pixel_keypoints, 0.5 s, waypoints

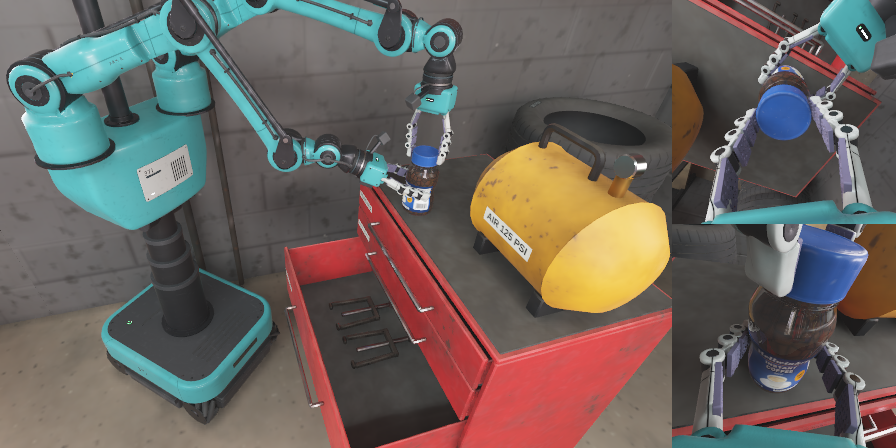R 215 -96 1030, 92 31 24, 0 61 -79, 74. L 218 -173 972, -1 80 59, -83 -34 45, 64. Camera 1033, 2 -80 -60

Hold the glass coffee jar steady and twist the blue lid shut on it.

R541418500580430497586456505 L597320500579383508599403495
